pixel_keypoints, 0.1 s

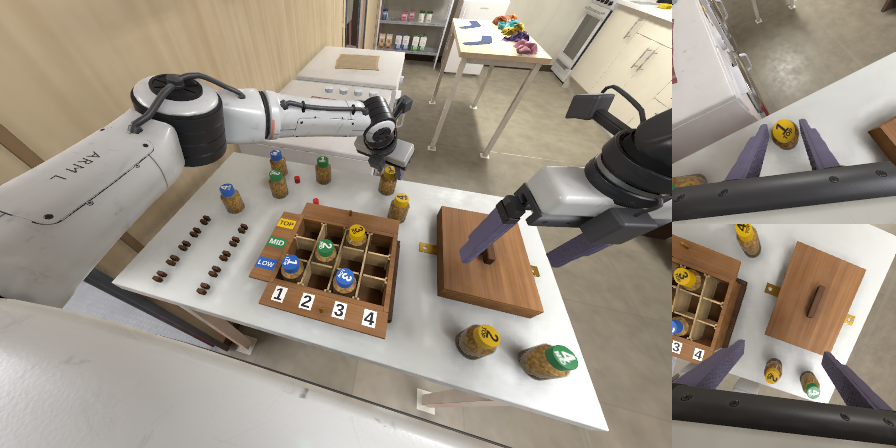R 277 50 362, 1 54 84, 100 4 -3, 128. L 157 -153 664, 33 15 93, 82 45 -36, 51. Base. Head 15 51. Camera 501, 0 -63 -78

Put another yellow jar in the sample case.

R741478501 L548392501561424506545415495 B500500500 E500500
